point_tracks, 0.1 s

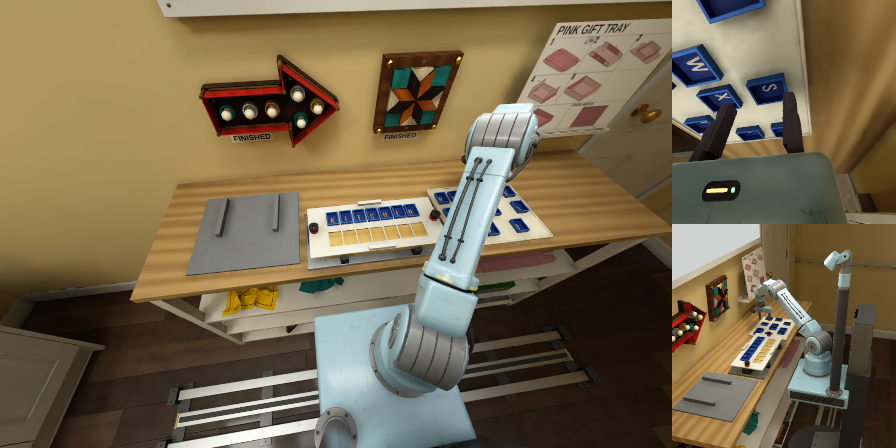R 523 -158 805, 0 60 80, -13 -79 59, 57. Base. Camera 614, 0 -60 -80
0: (500.2, 150.3, 0.709)
1: (486.0, 186.5, 0.782)
2: (475.0, 171.9, 0.828)
base: (0.000, 0.000, 0.000)

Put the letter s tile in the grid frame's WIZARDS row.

0: (501.0, 152.9, 0.721)
1: (487.0, 188.2, 0.795)
2: (476.1, 173.7, 0.841)
